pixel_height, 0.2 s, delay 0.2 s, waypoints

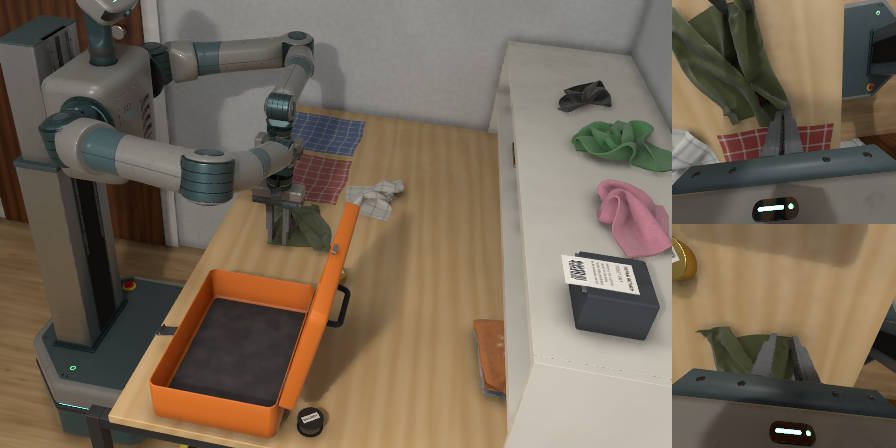R -88 1048 1424, 0 100 0, -98 -1 18, 27. L -103 1017 1620, -1 100 0, -98 -1 18, 3. Base. Camera 1068, 4 57 82, 100 -6 0

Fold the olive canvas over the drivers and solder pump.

R277238017499501500500 L277188051500501499504 B500501500
